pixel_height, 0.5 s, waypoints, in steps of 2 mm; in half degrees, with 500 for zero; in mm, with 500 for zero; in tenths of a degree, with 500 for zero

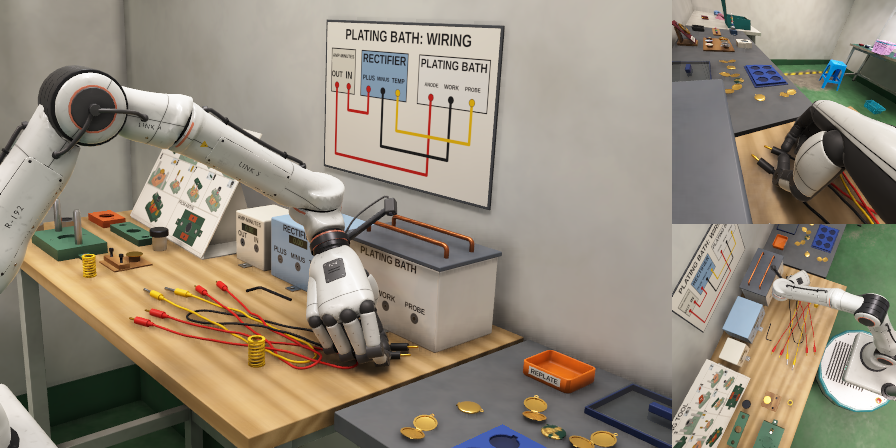R 89 527 1120, 41 91 -3, -8 0 -100, 0, tips 24 52 153, 26 78 155, 9 61 101, -14 57 90, -30 56 81. Base. Camera 1323, 1 26 97, 100 -2 0

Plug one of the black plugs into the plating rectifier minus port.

R382352405500498501501t503522490i504479489m500500492r500501492l500502493 B500500500
